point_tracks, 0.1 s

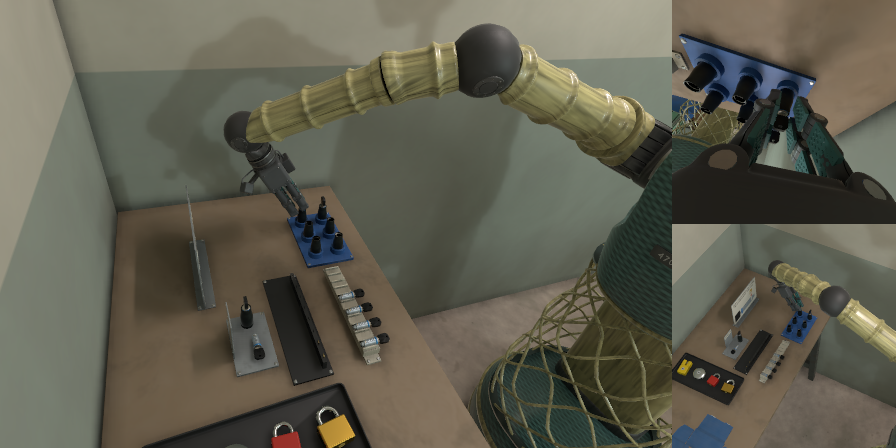R -101 -51 1027, 40 62 68, -34 -59 73, 19. Base. Camera 676, 9 -78 -61
0: (270.0, 168.3, 0.946)
1: (296.4, 206.8, 1.013)
2: (292.1, 198.2, 1.042)
base: (0.000, 0.000, 0.000)

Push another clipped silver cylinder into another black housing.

0: (270.4, 171.8, 0.952)
1: (295.4, 207.9, 1.025)
2: (293.2, 203.4, 1.040)
